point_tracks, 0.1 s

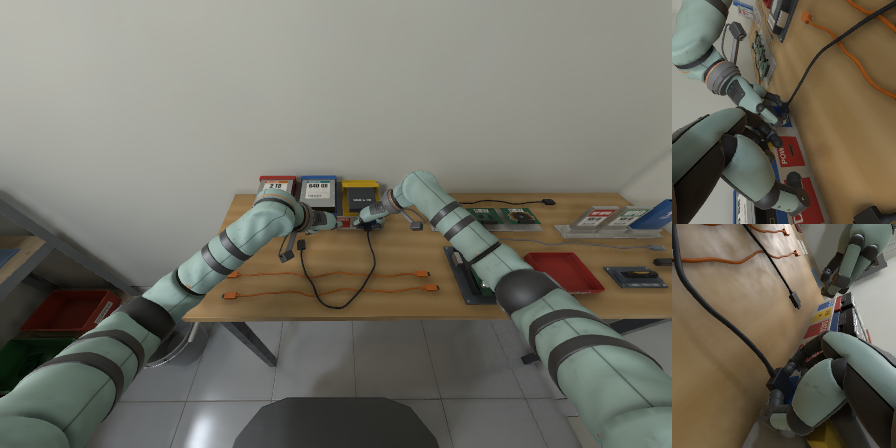R 92 12 669, -2 48 88, -100 2 -4, 11, tips 14 22 91, 14 54 92, 5 37 53. L -34 17 595, -10 26 96, -96 23 -16, 20, tips 13 -17 91, 14 -62 91, 5 -37 62. Base. Head 0 40. Camera 1349, 0 -67 -74
0: (372.6, 204.8, 0.563)
1: (370.9, 226.8, 0.669)
2: (360.7, 227.0, 0.668)
3: (0.014, 0.022, 0.091)
4: (0.014, 0.054, 0.092)
5: (0.005, 0.037, 0.053)
10: (324.5, 216.1, 0.480)
11: (314.7, 231.0, 0.592)
12: (329.3, 227.5, 0.598)
13: (0.013, -0.017, 0.091)
14: (0.014, -0.062, 0.091)
15: (0.005, -0.037, 0.062)
base: (0.000, 0.000, 0.000)
head: (-0.001, 0.691)

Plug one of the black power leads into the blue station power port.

0: (372.6, 204.9, 0.564)
1: (369.2, 226.8, 0.669)
2: (362.5, 227.0, 0.669)
3: (0.014, 0.033, 0.087)
4: (0.017, 0.043, 0.086)
5: (0.005, 0.037, 0.054)
10: (310.3, 207.9, 0.484)
11: (302.6, 230.4, 0.589)
12: (317.1, 226.0, 0.599)
14: (0.013, -0.062, 0.091)
